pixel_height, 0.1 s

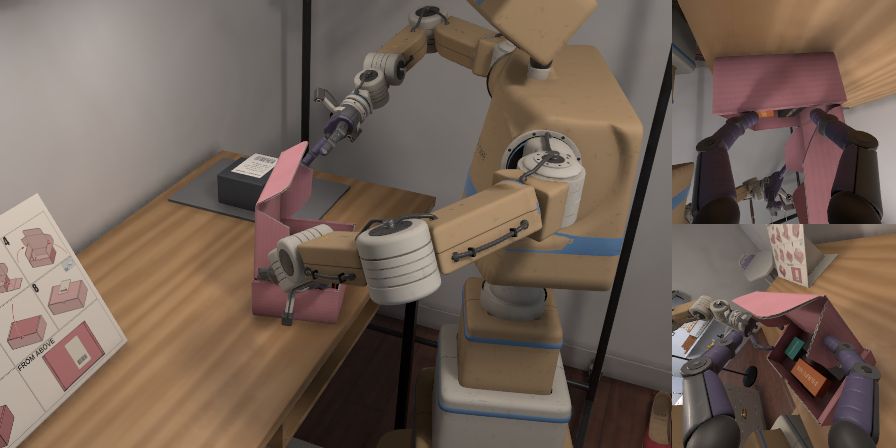R -25 668 1433, -51 35 -78, -44 67 59, 96, tips 0 -57 146, 0 55 146. L -47 807 1214, -3 63 77, -100 -9 4, 60, tips 0 39 146, 0 -38 146. Base. Camera 897, 2 49 87, 100 -3 0

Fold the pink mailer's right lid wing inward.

R306152239477496481486i500495501 L296282088506495517504t500500500i500497501 B500500500
